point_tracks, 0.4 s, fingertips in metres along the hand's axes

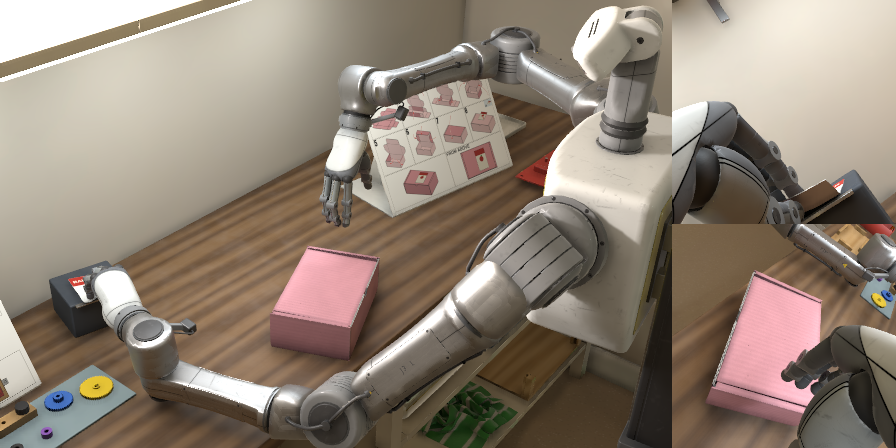R 41 -44 1803, 15 77 63, -50 60 -62, 104, tips 9 -10 133, 24 109 136, 7 112 136, -11 113 131. L -421 126 1645, -49 16 86, 34 94 2, 0, tips 17 -42 133, 25 -55 135, 6 -59 134, -11 -55 131. Base. Camera 1063, 2 -86 -52
0: (346.9, 152.4, 1.728)
1: (370.2, 183.3, 1.842)
2: (340.1, 219.7, 1.765)
3 thumb: (0.009, -0.010, 0.133)
4 index: (0.024, 0.109, 0.136)
5 middle: (0.007, 0.112, 0.136)
6 ring: (-0.011, 0.113, 0.131)
10: (123.4, 285.1, 1.542)
11: (106.7, 296.8, 1.646)
12: (103.0, 286.5, 1.645)
13 thumb: (0.017, -0.042, 0.133)
14 index: (0.025, -0.055, 0.135)
15 middle: (0.006, -0.059, 0.134)
16 ring: (-0.011, -0.055, 0.131)
base: (0.000, 0.000, 0.000)

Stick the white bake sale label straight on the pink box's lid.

0: (347.5, 152.2, 1.727)
1: (370.6, 183.2, 1.840)
2: (340.6, 219.4, 1.764)
3 thumb: (0.008, -0.010, 0.133)
4 index: (0.024, 0.113, 0.135)
6 ring: (-0.011, 0.114, 0.131)
10: (138.5, 262.4, 1.488)
11: (116.1, 268.9, 1.590)
12: (112.5, 258.2, 1.588)
13 thumb: (0.015, -0.047, 0.131)
14 index: (0.024, -0.052, 0.134)
15 middle: (0.007, -0.056, 0.134)
16 ring: (-0.011, -0.054, 0.131)
